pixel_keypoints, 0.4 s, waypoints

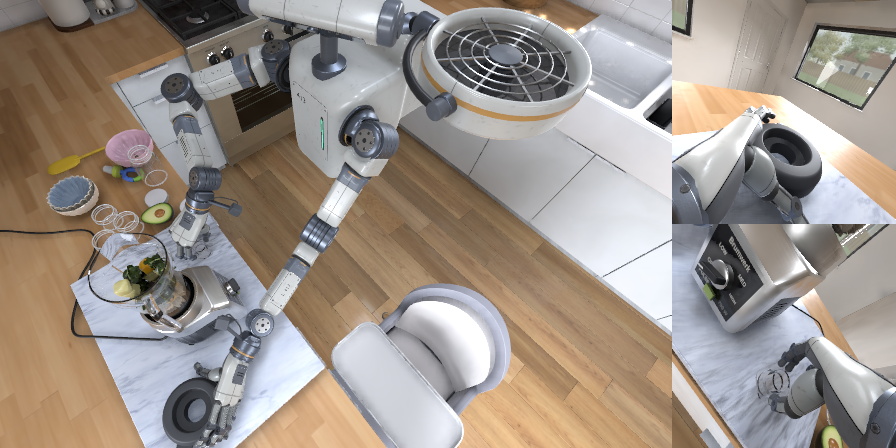R -385 63 939, -14 46 88, -49 74 -46, 44, tips 15 18 124, 24 76 125, 6 76 125, -10 40 66, -21 39 59. L -316 404 750, -83 54 15, -32 -68 66, 96, tips 15 36 106, 21 -129 107, 4 -130 108, -13 -130 105, -31 -125 83. Camera 1825, 1 -51 -86

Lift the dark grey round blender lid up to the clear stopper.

R352504500368522497357542503t500506500i500492500m500492500r500500499l499500499 L400730500t501500500i500500501m499500500r500500500l500500500
